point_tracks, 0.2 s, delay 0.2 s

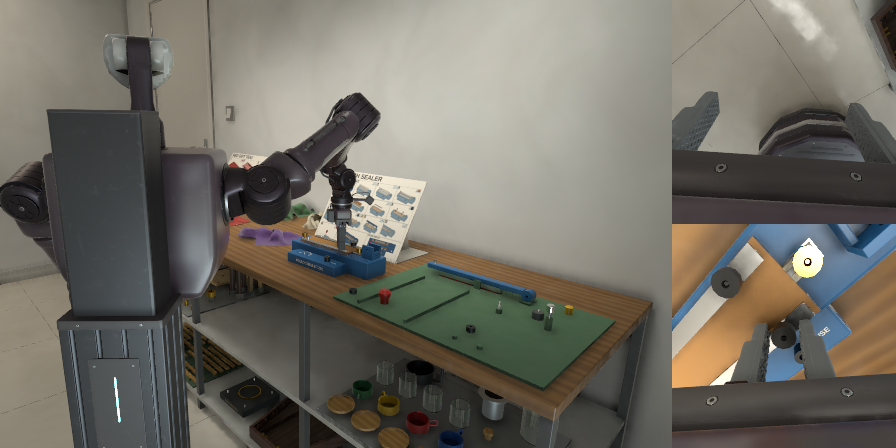R 16 65 1407, -2 97 23, 12 23 -97, 26. L -591 246 1449, -2 97 23, 100 1 7, 110. Base. Camera 1237, 2 -97 -23
0: (340.7, 206.2, 1.380)
1: (339.0, 241.6, 1.429)
2: (340.9, 245.6, 1.385)
10: (150.2, 263.5, 1.421)
11: (173.4, 298.6, 1.454)
12: (132.4, 298.8, 1.445)
base: (0.000, 0.000, 0.000)

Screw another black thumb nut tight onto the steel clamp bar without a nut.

0: (340.8, 206.2, 1.380)
1: (339.7, 242.7, 1.417)
2: (340.2, 244.5, 1.397)
10: (150.2, 263.5, 1.422)
11: (173.5, 298.6, 1.454)
12: (132.4, 298.8, 1.445)
